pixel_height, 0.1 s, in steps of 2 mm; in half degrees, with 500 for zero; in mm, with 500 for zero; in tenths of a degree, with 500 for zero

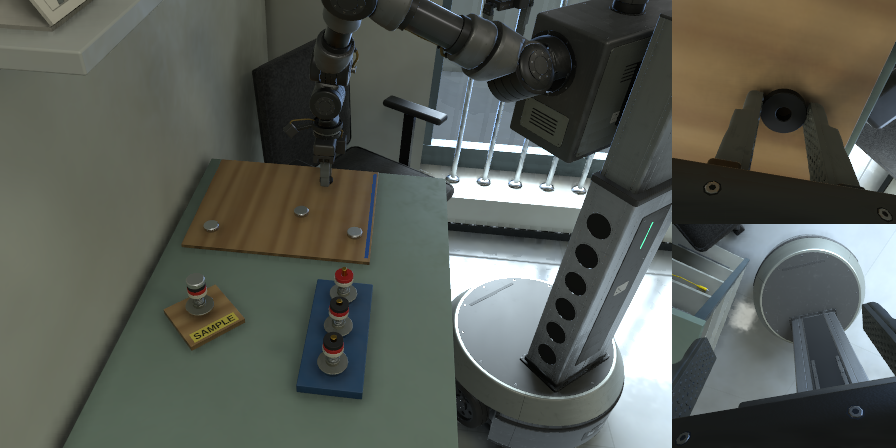R 419 541 1391, 0 100 0, 85 0 53, 110. L -4 814 1166, 0 100 0, 12 0 99, 32. Base. Camera 1616, 2 64 77, 100 -2 0

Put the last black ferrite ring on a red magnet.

R502034538 L325175405500500500494 B500500500
